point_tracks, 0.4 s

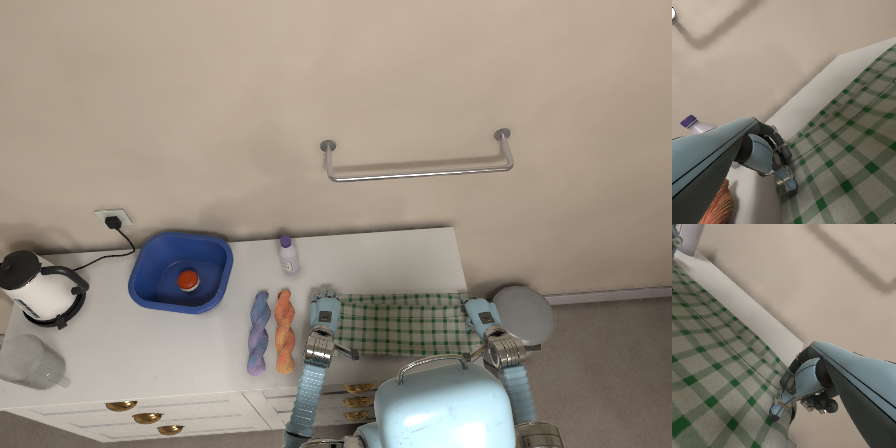R 383 275 1452, 2 50 86, -16 -85 50, 17, tips 16 59 128, 16 116 127, 7 70 82, -9 63 71, -21 61 63. L -8 272 1463, 3 50 87, -9 86 -50, 39, tips 16 -62 128, 25 -117 128, 6 -119 127, -11 -116 122, -28 -119 106. Camera 2232, -2 -52 -86
0: (474.7, 301.9, 1.349)
1: (467.2, 322.8, 1.443)
2: (463.5, 310.8, 1.462)
3: (0.016, 0.059, 0.128)
4: (0.016, 0.116, 0.127)
5: (0.007, 0.070, 0.082)
6: (-0.009, 0.063, 0.071)
7: (-0.021, 0.061, 0.063)
10: (331.0, 300.3, 1.359)
11: (331.4, 324.7, 1.448)
12: (333.3, 305.6, 1.478)
13: (0.016, -0.062, 0.128)
14: (0.025, -0.117, 0.128)
15: (0.006, -0.119, 0.127)
16: (-0.011, -0.116, 0.122)
17: (-0.028, -0.119, 0.106)

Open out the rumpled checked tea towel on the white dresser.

0: (474.3, 300.4, 1.352)
1: (467.0, 321.9, 1.445)
2: (463.0, 308.9, 1.466)
3: (0.016, 0.057, 0.127)
4: (0.016, 0.124, 0.128)
5: (0.007, 0.069, 0.082)
6: (-0.010, 0.063, 0.071)
7: (-0.020, 0.060, 0.063)
10: (331.2, 298.7, 1.362)
11: (331.5, 325.0, 1.448)
12: (333.6, 302.9, 1.483)
13: (0.016, -0.058, 0.127)
14: (0.025, -0.121, 0.128)
15: (0.007, -0.125, 0.128)
16: (-0.011, -0.121, 0.122)
17: (-0.028, -0.123, 0.106)
